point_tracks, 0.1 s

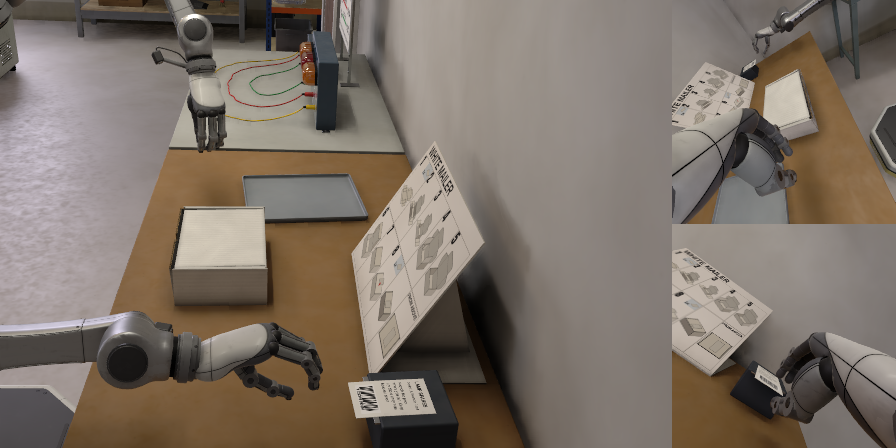R -54 218 1033, 65 63 43, 75 -63 -21, 29, tips 15 29 134, 25 73 135, 6 74 135, -12 74 131. L -295 -181 1636, -10 83 55, -42 -54 73, 20, tips 16 -33 134, 25 -69 135, 6 -69 136, -12 -69 131. Base. Camera 779, 5 -89 -46
0: (235.3, 331.2, 0.981)
1: (283.3, 389.8, 1.038)
2: (309.1, 369.4, 1.028)
3: (0.015, 0.029, 0.134)
4: (0.025, 0.073, 0.135)
5: (0.006, 0.074, 0.135)
6: (-0.012, 0.074, 0.131)
10: (201.6, 90.5, 1.570)
11: (198.7, 136.9, 1.651)
12: (204.0, 145.1, 1.622)
13: (0.016, -0.033, 0.134)
14: (0.025, -0.069, 0.135)
15: (0.006, -0.069, 0.136)
16: (-0.012, -0.069, 0.131)
base: (0.000, 0.000, 0.000)

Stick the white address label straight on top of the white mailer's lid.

0: (248.2, 352.2, 0.995)
1: (304.9, 403.2, 1.049)
2: (327.5, 380.3, 1.035)
3: (0.015, 0.028, 0.134)
5: (0.007, 0.074, 0.135)
6: (-0.012, 0.075, 0.131)
10: (201.7, 90.5, 1.571)
11: (198.7, 136.9, 1.651)
12: (204.0, 145.1, 1.622)
13: (0.015, -0.032, 0.134)
14: (0.026, -0.068, 0.135)
